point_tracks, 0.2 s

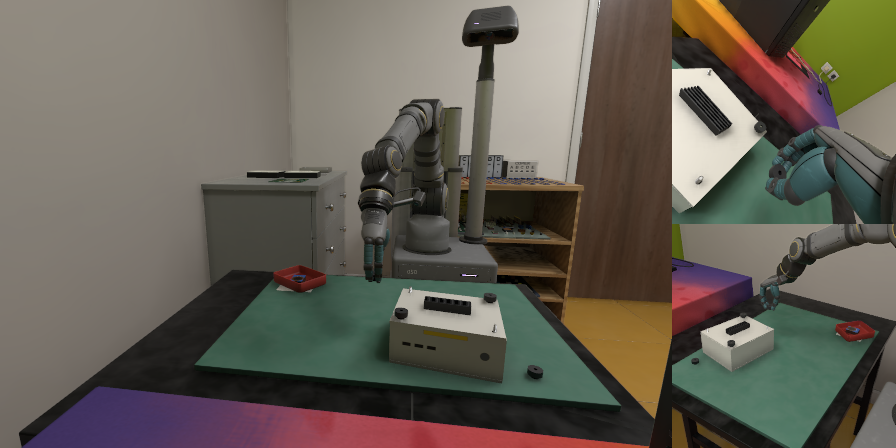R 71 88 638, 0 98 20, -29 20 -94, 14, tips 13 25 104, 20 51 105, 6 53 105. Base. Camera 1010, 0 -98 -21
0: (376.1, 205.9, 0.613)
1: (376.6, 269.6, 0.654)
2: (373.0, 275.8, 0.622)
3: (0.013, 0.025, 0.104)
4: (0.020, 0.051, 0.105)
5: (0.006, 0.053, 0.105)
base: (0.000, 0.000, 0.000)

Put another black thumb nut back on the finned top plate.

0: (409.7, 206.3, 0.633)
1: (407.9, 269.1, 0.668)
2: (406.2, 272.7, 0.649)
3: (0.013, 0.034, 0.102)
4: (0.019, 0.047, 0.103)
5: (0.005, 0.048, 0.103)
